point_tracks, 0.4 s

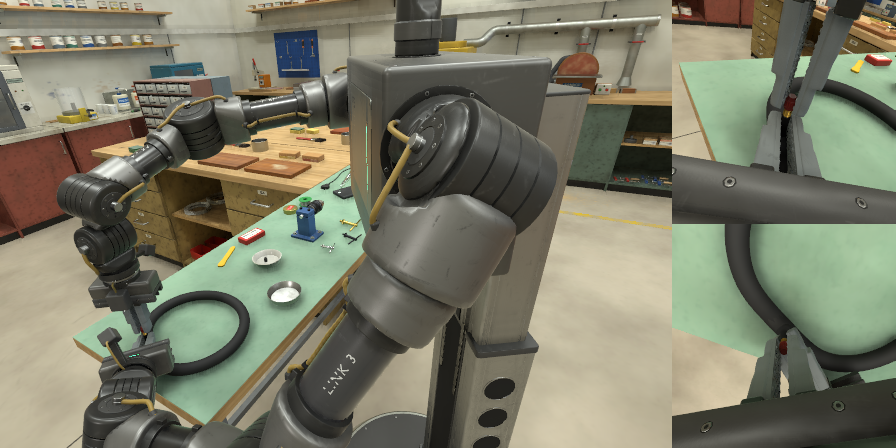R -400 210 728, 5 89 46, 99 -9 7, 9. L -395 242 735, -35 -16 92, 92 -22 32, 9. Base. Camera 568, -5 -89 -46
0: (121.9, 277.5, 0.673)
1: (133.8, 325.7, 0.727)
2: (148.2, 324.1, 0.729)
10: (135.7, 370.6, 0.625)
11: (152.8, 337.0, 0.740)
12: (137.8, 341.5, 0.731)
base: (0.000, 0.000, 0.000)

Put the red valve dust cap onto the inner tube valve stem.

0: (122.9, 278.0, 0.673)
1: (140.0, 322.9, 0.735)
2: (143.3, 327.7, 0.722)
10: (135.5, 370.6, 0.625)
11: (150.4, 337.5, 0.738)
12: (139.9, 340.6, 0.732)
